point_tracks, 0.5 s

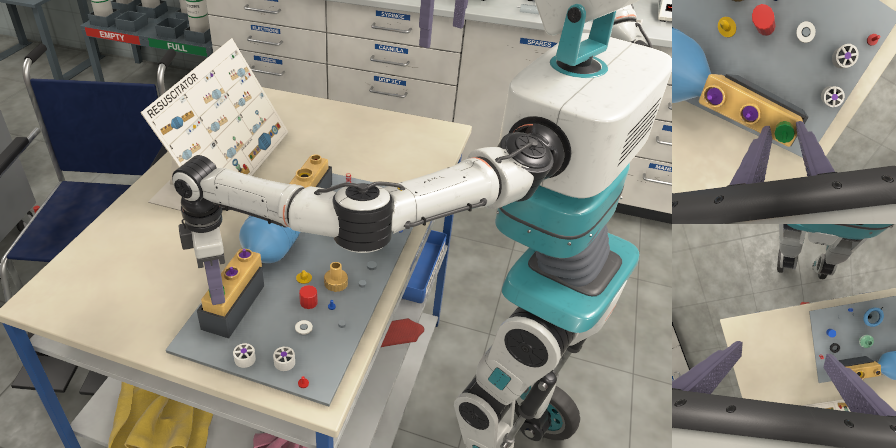R 241 -436 1464, 1 77 64, -64 49 -59, 128. L -228 123 1230, 1 77 64, 26 62 -74, 39. Base. Camera 984, -1 -77 -64
0: (446.7, -23.2, 1.387)
1: (458.5, 20.4, 1.507)
2: (422.9, 41.2, 1.420)
10: (206.7, 240.4, 1.153)
11: (217.1, 298.6, 1.208)
12: (213.4, 277.2, 1.252)
base: (0.000, 0.000, 0.000)

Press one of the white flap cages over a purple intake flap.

10: (204.6, 222.3, 1.118)
11: (216.0, 283.2, 1.173)
12: (211.3, 262.1, 1.216)
